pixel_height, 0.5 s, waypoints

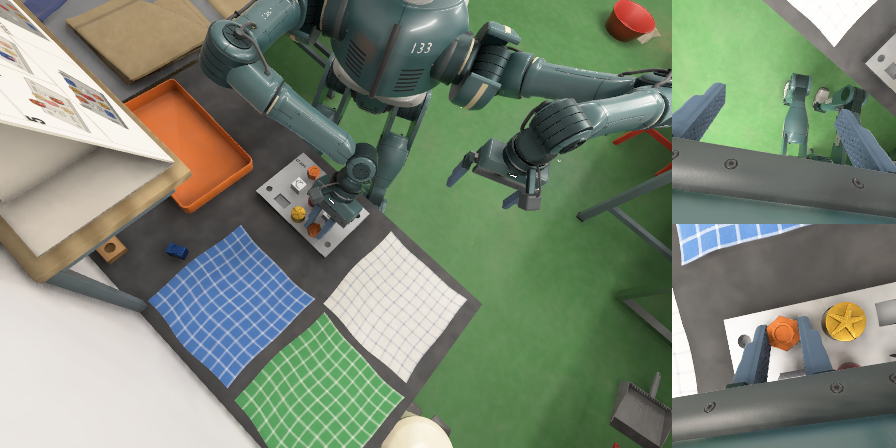R 74 757 279, -34 86 -37, -73 0 68, 28. L 379 563 304, 0 100 0, -94 0 33, 110. Base. Camera 800, 15 92 36, 99 -16 0

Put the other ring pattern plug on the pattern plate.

R315227042500500500515 L479190237 B500500500
